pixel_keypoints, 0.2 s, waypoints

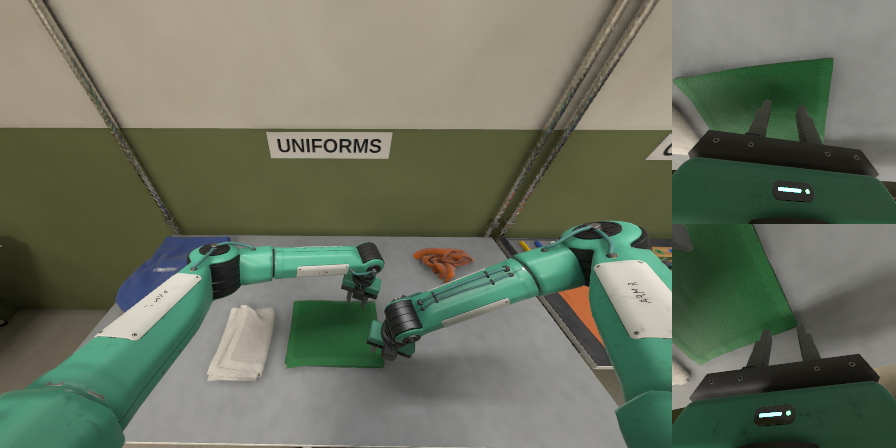R 130 361 637, -10 72 69, 95 26 -14, 38. L 66 258 742, -11 78 62, 95 26 -16, 37. Base. Head 0 40. Camera 1560, 0 -76 -65

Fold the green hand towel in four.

R557665511535685504554691515 L535576532536613533520608523 B500500500
